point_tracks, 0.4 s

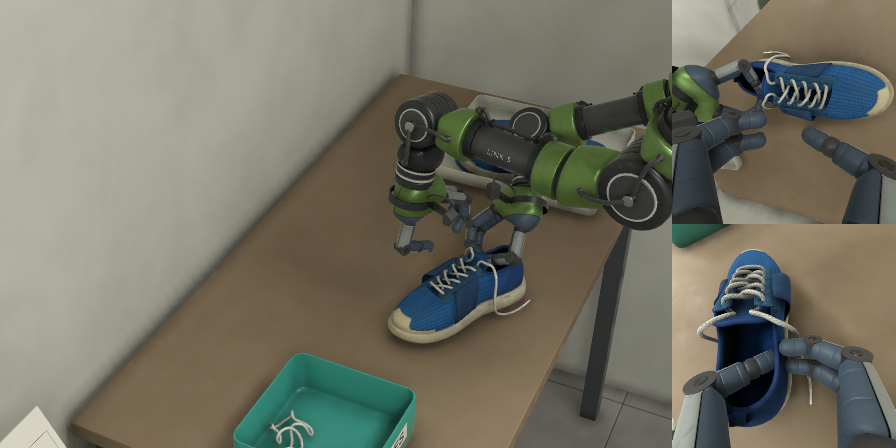R 237 63 1876, -59 79 18, -49 -52 70, 0, tips 0 -11 128, 12 4 128, -12 7 130. L 169 22 1782, 40 57 72, -73 67 -12, 34, tips 0 26 130, 12 -25 131, -12 -25 130. Base. Camera 1213, -1 -81 -59
0: (520.7, 203.6, 1.854)
1: (480.0, 263.7, 1.869)
2: (473.1, 257.1, 1.883)
3: (0.000, -0.011, 0.128)
4: (0.012, 0.004, 0.128)
5: (-0.012, 0.007, 0.130)
10: (415.5, 192.8, 1.695)
11: (429.1, 248.4, 1.779)
12: (453.6, 225.7, 1.785)
13: (0.000, 0.026, 0.130)
14: (0.012, -0.025, 0.131)
15: (-0.012, -0.025, 0.130)
base: (0.000, 0.000, 0.000)

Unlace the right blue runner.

0: (520.8, 208.0, 1.858)
1: (480.6, 268.2, 1.872)
2: (473.7, 261.8, 1.886)
3: (0.000, 0.004, 0.118)
4: (0.012, -0.005, 0.124)
5: (-0.012, -0.006, 0.122)
10: (421.5, 192.9, 1.707)
11: (435.1, 247.7, 1.791)
12: (459.4, 225.0, 1.797)
13: (0.000, 0.026, 0.129)
14: (0.012, -0.025, 0.130)
